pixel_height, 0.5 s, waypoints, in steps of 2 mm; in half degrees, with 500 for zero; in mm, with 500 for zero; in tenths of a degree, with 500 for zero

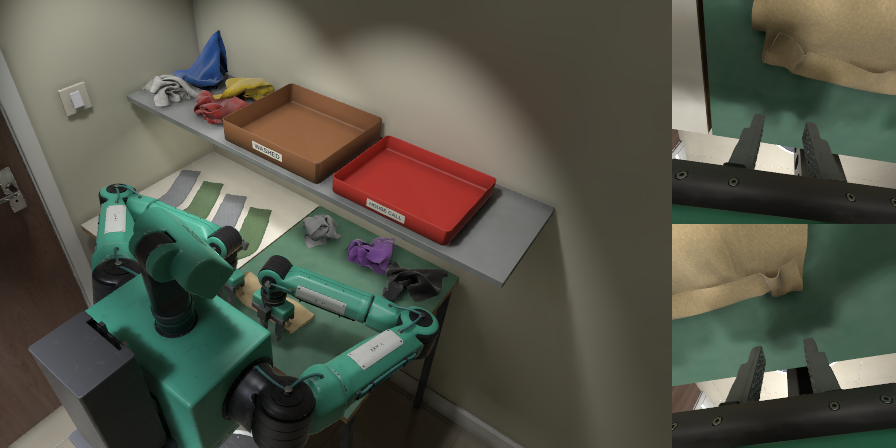R -142 1139 853, -9 99 -12, 80 0 -61, 40. L -286 1139 962, -9 99 -12, 80 0 -60, 40. Base. Camera 1960, 2 66 75, 100 -3 0

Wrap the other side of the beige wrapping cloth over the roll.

R272320420502537494503 L217285422503500498500 B500500500
